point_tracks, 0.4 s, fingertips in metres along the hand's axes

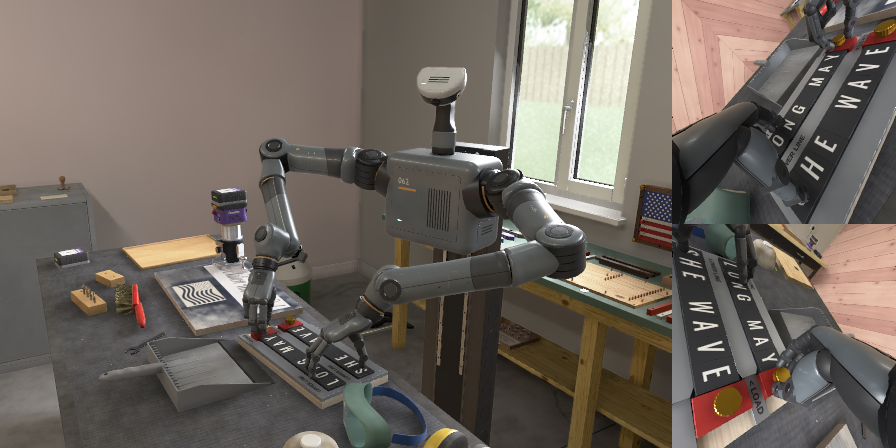R -179 252 1426, 0 96 27, -25 26 -93, 19, tips 16 29 123, 25 65 124, 6 65 124, -13 40 61. L 4 308 1252, -3 97 25, 99 -1 16, 96, tips 18 9 122, 29 -106 123, 6 -107 125, -18 -107 121. Base. Camera 674, 1 -96 -27
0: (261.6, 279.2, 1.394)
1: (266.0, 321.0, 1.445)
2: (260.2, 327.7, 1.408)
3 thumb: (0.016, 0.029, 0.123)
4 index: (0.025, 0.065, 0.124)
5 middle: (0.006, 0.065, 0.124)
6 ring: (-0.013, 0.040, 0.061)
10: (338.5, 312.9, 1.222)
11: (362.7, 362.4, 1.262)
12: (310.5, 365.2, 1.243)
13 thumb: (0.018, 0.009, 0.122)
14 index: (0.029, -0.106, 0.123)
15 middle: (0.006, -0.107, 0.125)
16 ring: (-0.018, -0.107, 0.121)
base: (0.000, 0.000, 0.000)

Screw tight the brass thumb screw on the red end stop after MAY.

0: (261.3, 279.8, 1.393)
1: (266.7, 323.7, 1.432)
2: (258.5, 326.4, 1.417)
3 thumb: (0.018, 0.041, 0.120)
4 index: (0.025, 0.059, 0.122)
5 middle: (0.006, 0.060, 0.122)
6 ring: (-0.013, 0.041, 0.058)
10: (337.9, 316.2, 1.222)
11: (363.4, 364.8, 1.263)
12: (311.2, 368.9, 1.244)
13 thumb: (0.018, 0.008, 0.122)
15 middle: (0.006, -0.106, 0.125)
